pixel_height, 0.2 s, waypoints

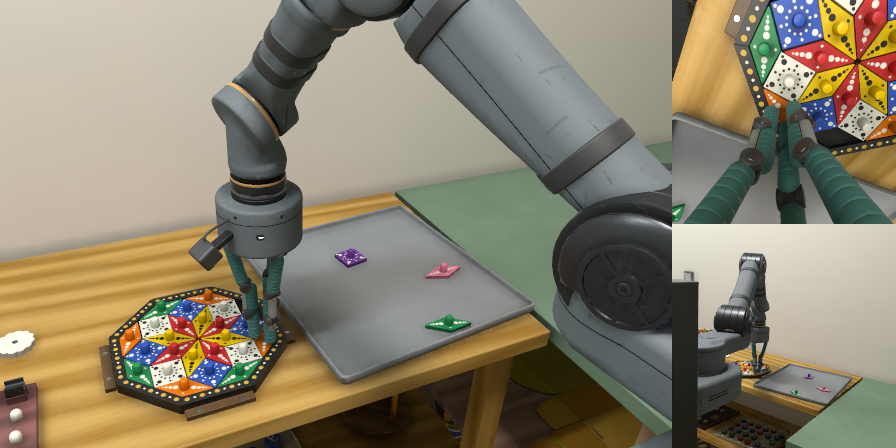R -80 503 606, 0 100 0, -99 0 -12, 11. Base. Camera 535, 1 49 87, 100 -3 0

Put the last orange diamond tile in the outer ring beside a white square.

R264327032500501500507 B500499500
